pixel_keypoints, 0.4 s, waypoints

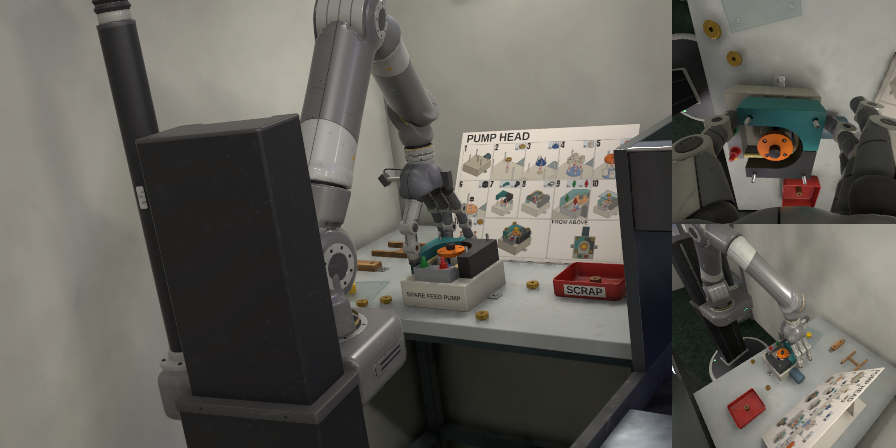R 198 39 1778, 17 96 24, 60 -29 74, 112, tips 0 -72 176, 30 95 176, 0 64 178, -30 95 176. Camera 597, -16 -96 -24

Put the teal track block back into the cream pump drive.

R586443500577543498612511502t500496501i500509495m500508500r500508495
